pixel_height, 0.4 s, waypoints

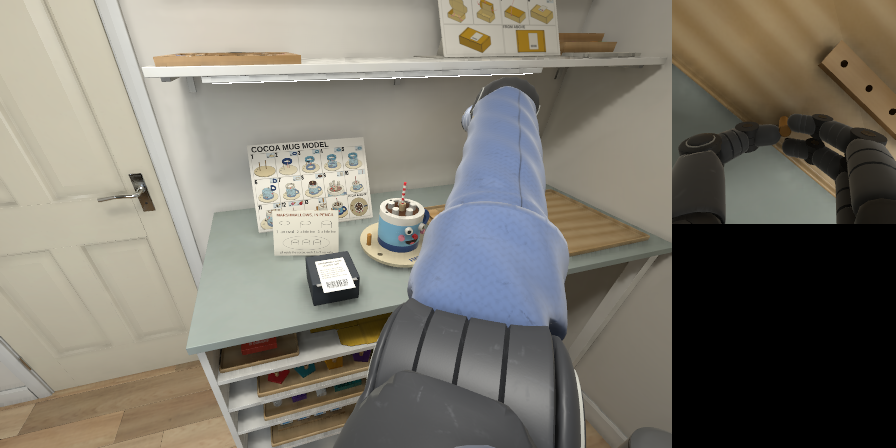R 586 519 1017, 13 99 -6, -60 3 -80, 4, tips 0 -15 158, 15 13 161, -15 9 159. Base. Head -60 32. Camera 560, 0 53 85, 100 0 0

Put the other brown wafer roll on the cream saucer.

R485192062500500500497t500504498i500495497m500499500 B500500500
